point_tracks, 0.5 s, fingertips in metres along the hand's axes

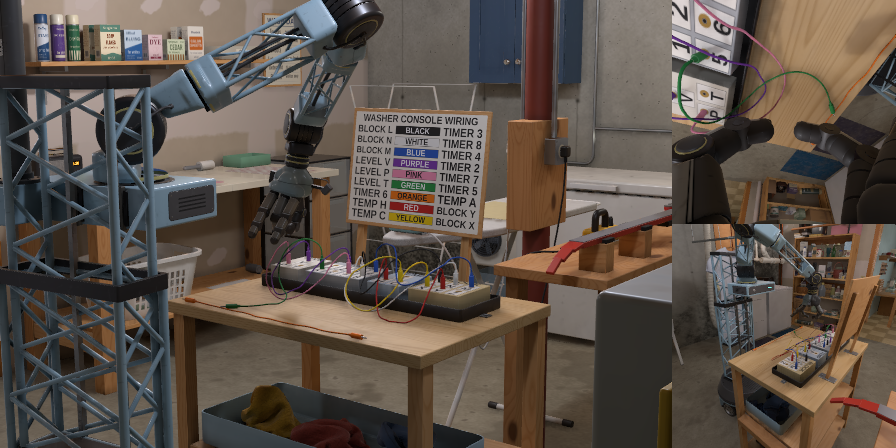R -129 26 2542, -17 96 20, -38 13 -92, 21, tips 0 -23 158, 30 125 157, 0 21 160, -30 125 157. Base. Camera 607, -1 -99 -16
0: (291.5, 187.1, 2.517)
1: (287.2, 232.3, 2.560)
2: (280.3, 234.5, 2.523)
3 thumb: (0.000, -0.023, 0.158)
4 index: (0.030, 0.125, 0.157)
5 middle: (0.000, 0.021, 0.160)
6 ring: (-0.030, 0.125, 0.157)
base: (0.000, 0.000, 0.000)

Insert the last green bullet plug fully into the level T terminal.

0: (249.4, 207.5, 2.470)
1: (244.3, 254.1, 2.506)
2: (238.5, 256.2, 2.467)
6 ring: (-0.030, 0.124, 0.158)
